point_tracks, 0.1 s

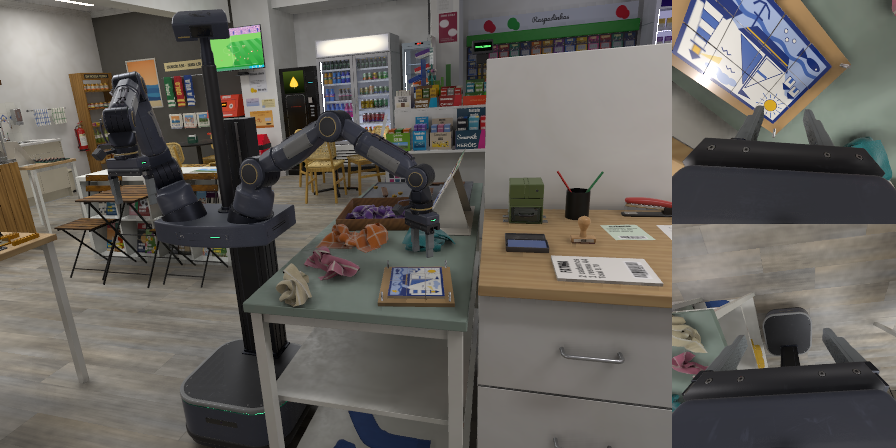R -573 -69 1333, 7 95 29, -95 -2 33, 110. L 260 79 1398, 8 95 29, -44 -22 87, 57. Base. Camera 576, -8 -96 -28
0: (125.9, 157.0, 1.299)
1: (153.1, 199.0, 1.312)
2: (116.4, 198.7, 1.354)
10: (420.5, 210.7, 1.364)
11: (414.1, 245.8, 1.432)
12: (429.6, 252.8, 1.365)
base: (0.000, 0.000, 0.000)

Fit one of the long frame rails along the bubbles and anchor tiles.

10: (414.4, 206.4, 1.365)
11: (404.7, 242.9, 1.425)
12: (426.6, 247.3, 1.374)
